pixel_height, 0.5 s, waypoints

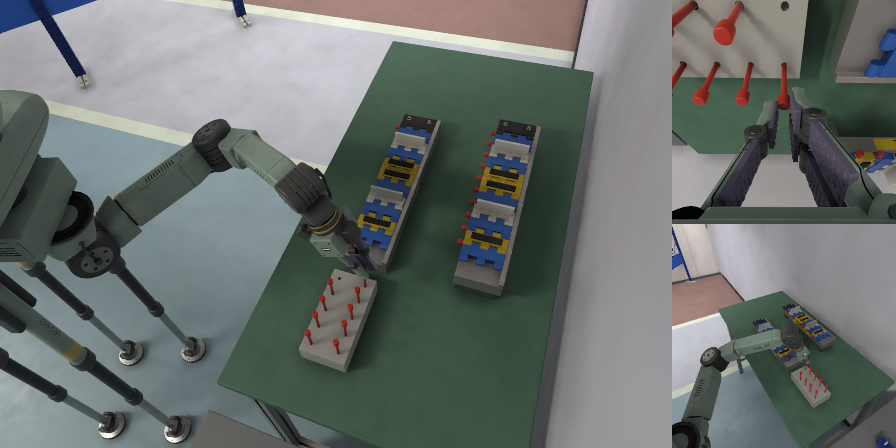R -29 911 534, 40 90 -16, 36 0 93, 10. Base. Camera 1035, -8 81 58, 100 9 0

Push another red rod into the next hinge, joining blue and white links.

R359235211492486500496
